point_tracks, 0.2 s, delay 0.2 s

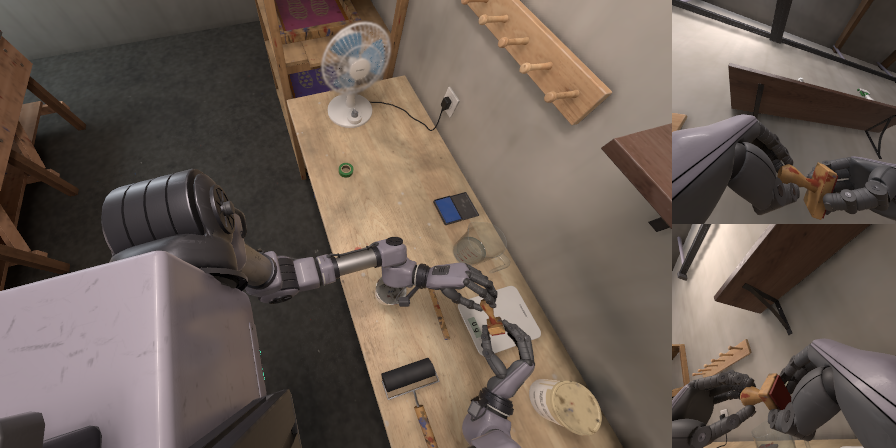R 379 245 616, -7 -81 59, 82 -39 -43, 28, tips 15 24 124, 22 66 125, 5 67 125, -12 61 122, -32 65 110. L 353 188 622, 81 58 -7, -36 60 71, 22, tips 15 -26 125, 22 -62 126, 5 -62 125, -11 -55 122, -30 -57 109. Base. Camera 921, 0 -40 -91
0: (521.9, 387.5, 0.546)
1: (485.9, 329.6, 0.626)
2: (507.8, 325.2, 0.606)
3: (0.015, 0.024, 0.124)
4: (0.022, 0.066, 0.125)
5: (0.005, 0.067, 0.125)
6: (-0.012, 0.061, 0.122)
7: (-0.032, 0.065, 0.110)
10: (441.3, 272.3, 0.631)
11: (477.3, 305.6, 0.637)
12: (490.8, 298.9, 0.608)
13: (0.015, -0.026, 0.125)
14: (0.022, -0.062, 0.126)
15: (0.005, -0.062, 0.125)
16: (-0.011, -0.055, 0.122)
17: (-0.030, -0.057, 0.109)
base: (0.000, 0.000, 0.000)

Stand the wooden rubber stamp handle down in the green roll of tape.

0: (521.9, 387.6, 0.546)
1: (489.4, 329.0, 0.623)
2: (504.1, 326.0, 0.610)
3: (0.017, 0.043, 0.118)
4: (0.021, 0.053, 0.122)
5: (0.005, 0.061, 0.123)
6: (-0.012, 0.060, 0.122)
7: (-0.031, 0.061, 0.110)
10: (441.4, 272.2, 0.631)
11: (479.8, 304.4, 0.632)
12: (488.6, 300.1, 0.612)
13: (0.015, -0.034, 0.123)
14: (0.021, -0.055, 0.124)
15: (0.005, -0.061, 0.125)
16: (-0.011, -0.056, 0.122)
base: (0.003, 0.017, 0.041)
